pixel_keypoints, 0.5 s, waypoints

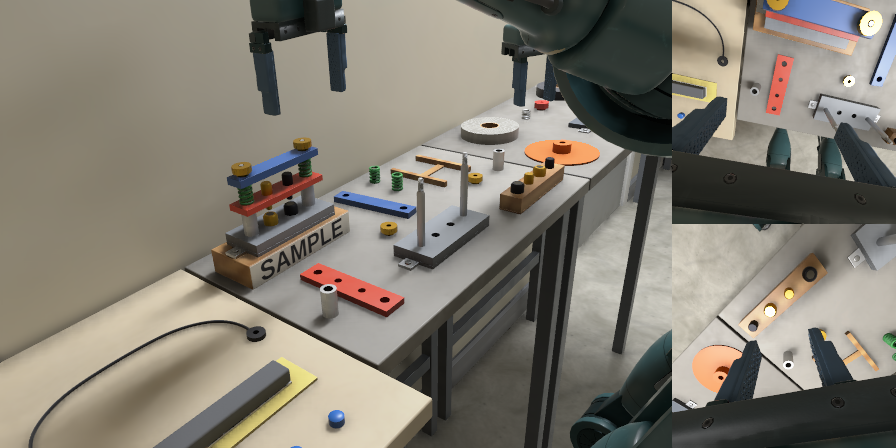R 339 -219 989, 7 89 45, -94 21 -26, 49. L -37 -165 729, 7 89 45, 66 -38 65, 110. Base. Camera 456, -7 -89 -45

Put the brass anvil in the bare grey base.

R709288554720386536686387566 L437339481484452483409510481 B500500500
